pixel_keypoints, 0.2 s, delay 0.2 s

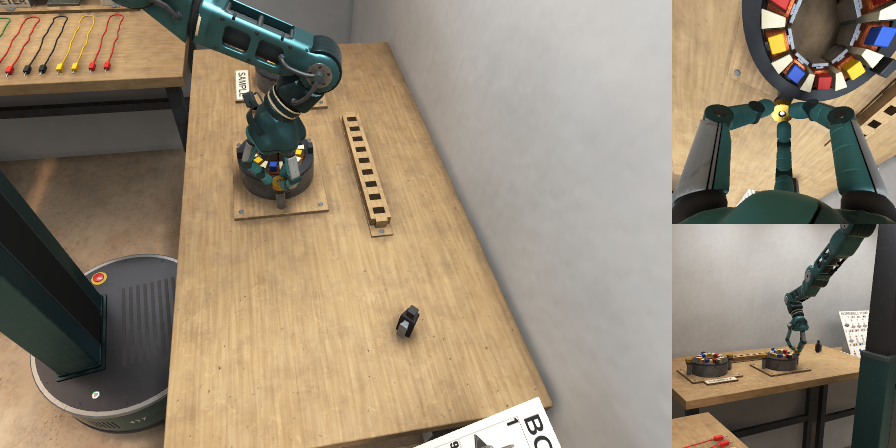R -105 -87 796, -5 62 78, 99 -5 10, 20, tips 0 -22 151, 13 8 148, -16 9 149. Base. Camera 665, 5 -62 -78

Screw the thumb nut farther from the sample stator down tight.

R438359505435425519450444489t500502500i502501502m499499501 B500500500
